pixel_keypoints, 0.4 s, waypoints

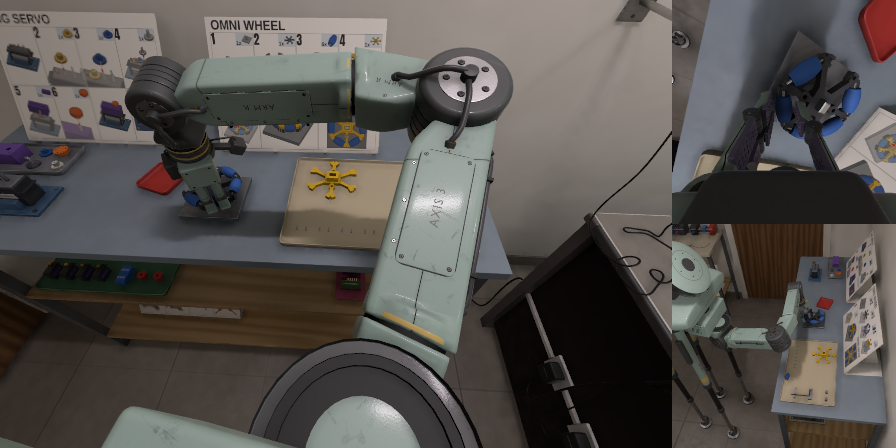R -248 -56 588, -11 45 89, -42 -83 37, 28. Base. Camera 489, 0 -62 -79

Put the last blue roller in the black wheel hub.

R396377439417457446400438438 B500500500
